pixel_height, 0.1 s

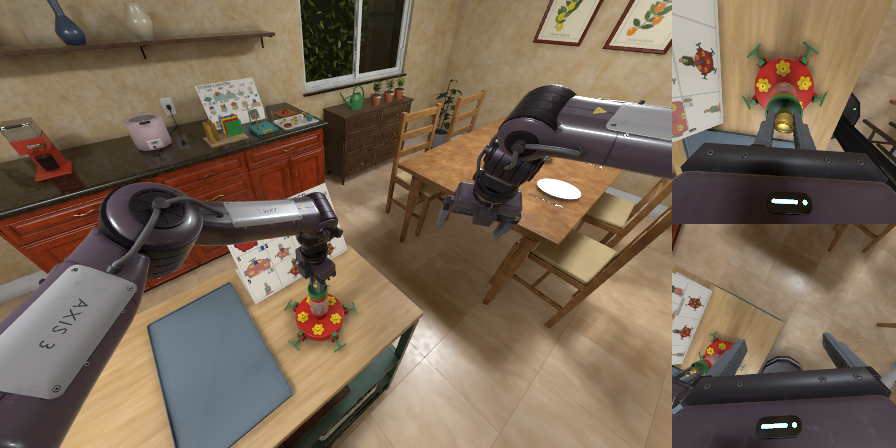R 304 393 430, 10 96 28, 95 0 -33, 110. L -55 610 428, 0 100 0, 69 0 -73, 25. Base. Camera 806, 0 66 75, 100 0 0

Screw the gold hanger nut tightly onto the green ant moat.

R467227413500500500500 L316284194500555500494
